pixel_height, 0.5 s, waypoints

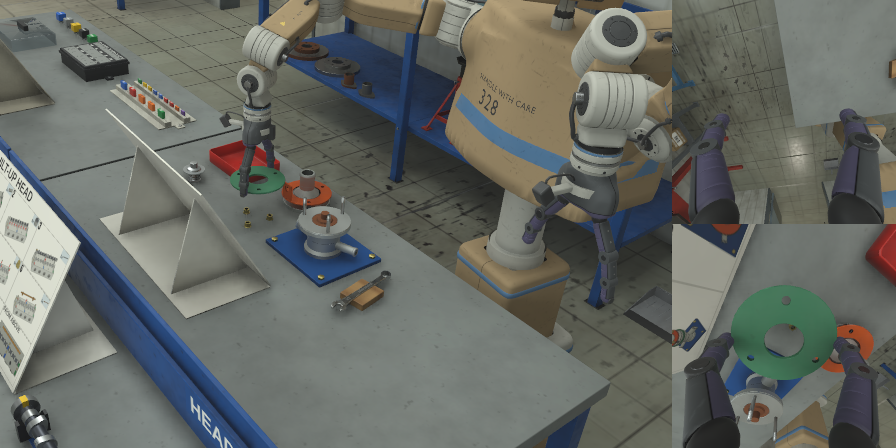R -123 844 1520, 1 100 0, 37 -1 93, 117, tips 0 -67 147, 0 67 148. L 349 579 852, 0 100 0, -50 0 87, 126, tips 0 75 146, 0 -74 147. Base. Camera 961, 3 53 85, 100 -6 0

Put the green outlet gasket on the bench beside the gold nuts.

R253207030500501501485t500513502i500480504 L566262382500500500500 B500501500
